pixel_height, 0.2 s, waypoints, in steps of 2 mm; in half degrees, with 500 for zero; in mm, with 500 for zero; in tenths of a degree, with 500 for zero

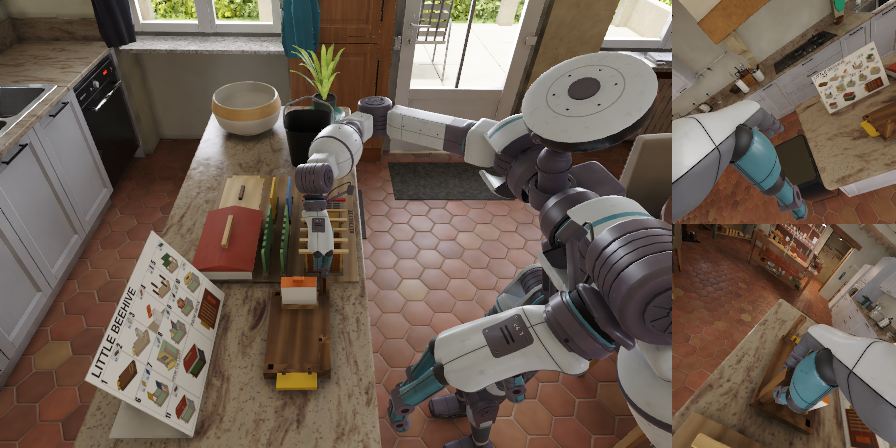R -20 891 825, 1 100 -3, 3 -3 -100, 7, tips 22 38 153, 24 76 155, 8 56 78. L 154 494 248, 0 100 0, 99 0 14, 119, tips 21 14 152, 30 -130 154, 6 -130 154. Base. Camera 1986, 1 66 75, 100 -2 0

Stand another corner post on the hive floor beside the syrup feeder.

R322268546500501501493t503517495i503483494m500500500 L458399746500500500500 B500501500
